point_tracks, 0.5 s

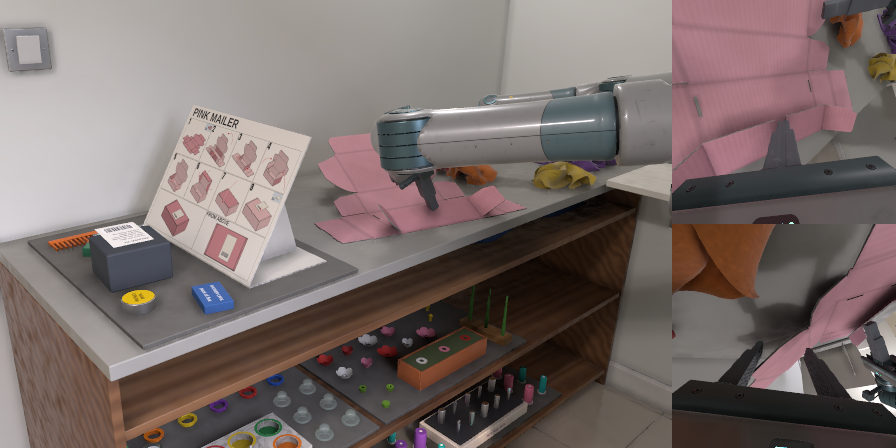R 249 -172 1800, -78 61 -16, 20 0 -98, 77. L 234 -49 1559, 36 64 68, 81 -58 11, 0. Base. Camera 1381, 2 -94 -35
0: (455.8, 136.7, 1.818)
1: (418.2, 163.3, 1.847)
2: (429.6, 160.1, 1.752)
10: (417.7, 168.4, 1.478)
11: (434.4, 200.5, 1.560)
12: (427.8, 205.2, 1.558)
base: (0.000, 0.000, 0.000)

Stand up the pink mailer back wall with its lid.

0: (469.5, 144.1, 1.732)
1: (431.3, 169.6, 1.733)
2: (444.4, 172.2, 1.677)
10: (417.9, 172.9, 1.482)
11: (434.6, 205.5, 1.563)
12: (428.2, 210.1, 1.561)
